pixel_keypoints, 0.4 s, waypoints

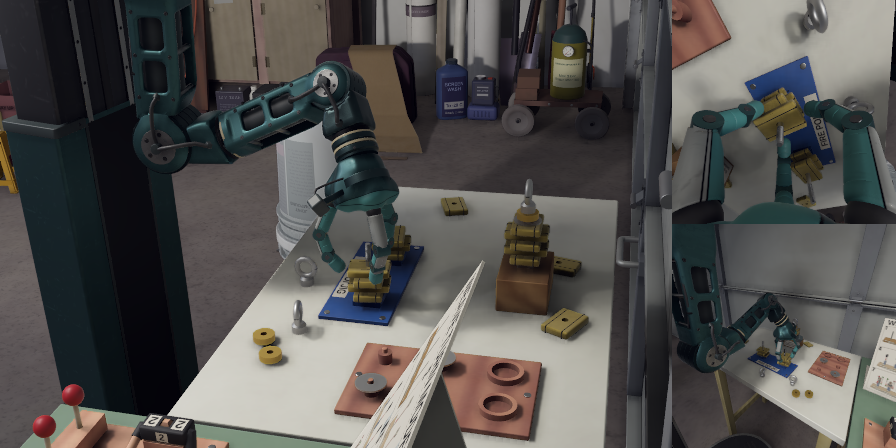R 40 53 1273, 6 91 41, -37 -36 86, 55, tips 0 -36 153, 31 18 152, -32 18 153. Base. Camera 647, -5 -91 -42

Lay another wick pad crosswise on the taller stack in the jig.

R543398512564531514527505509t500498500i502501500m499501500 B500500500
